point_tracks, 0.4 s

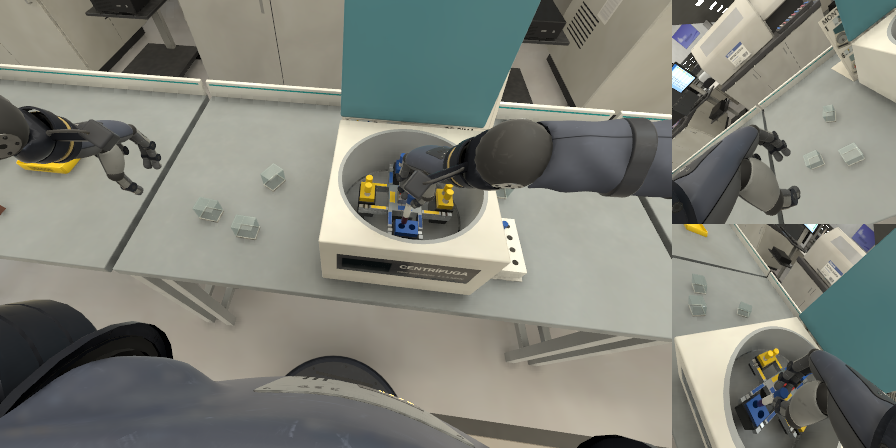R 140 -49 525, 1 53 85, -37 -79 49, 8, tips 15 35 123, 23 58 125, 6 59 125, -10 43 56, -22 42 51. L -342 -87 508, 0 52 85, -6 85 -52, 44, tips 15 -17 124, 24 -76 126, 7 -76 125, -10 -40 66, -21 -39 59. Base. Camera 665, 0 -53 -85
0: (429.1, 146.8, 0.423)
1: (415.1, 201.9, 0.518)
2: (407.5, 190.7, 0.532)
3: (0.015, 0.035, 0.123)
4: (0.023, 0.058, 0.125)
5: (0.006, 0.059, 0.125)
6: (-0.010, 0.043, 0.056)
7: (-0.022, 0.042, 0.051)
10: (94.4, 117.3, 0.406)
11: (135.1, 188.0, 0.491)
12: (149.8, 160.7, 0.524)
13: (0.015, -0.017, 0.124)
14: (0.024, -0.076, 0.126)
15: (0.007, -0.076, 0.125)
16: (-0.010, -0.040, 0.066)
17: (-0.021, -0.039, 0.059)
base: (0.000, 0.000, 0.000)

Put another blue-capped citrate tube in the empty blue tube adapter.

0: (430.3, 150.9, 0.424)
1: (414.0, 202.6, 0.522)
2: (408.6, 194.3, 0.531)
3: (0.016, 0.046, 0.120)
4: (0.023, 0.053, 0.123)
5: (0.006, 0.053, 0.122)
6: (-0.010, 0.044, 0.055)
7: (-0.022, 0.042, 0.050)
10: (94.5, 117.4, 0.406)
11: (135.2, 188.0, 0.492)
12: (149.8, 160.8, 0.525)
15: (0.007, -0.075, 0.125)
